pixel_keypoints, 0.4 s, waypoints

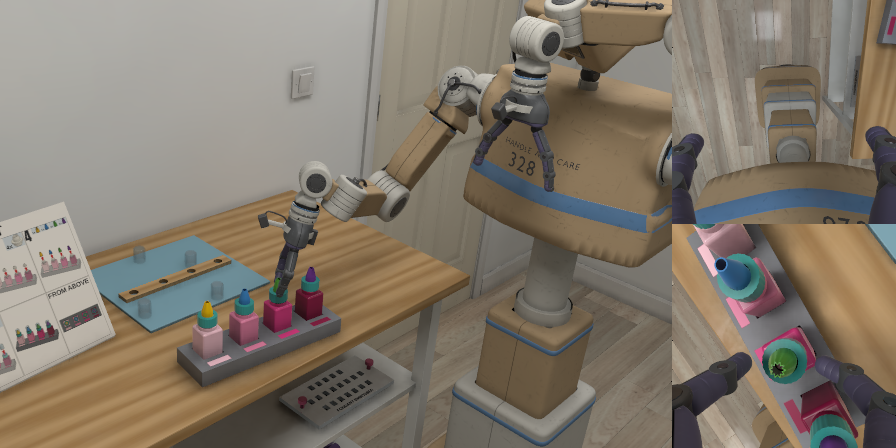R -118 125 1635, -32 92 24, -14 -30 95, 50, tips 0 -34 145, 0 33 146. L 317 -95 1400, -7 90 44, -71 -35 61, 126, tips 0 75 146, 0 -74 147. Base. Camera 973, 7 -90 -44

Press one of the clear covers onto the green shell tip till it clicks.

R470494505453582498433559490t500500500i500501500 L686323500 B500500500
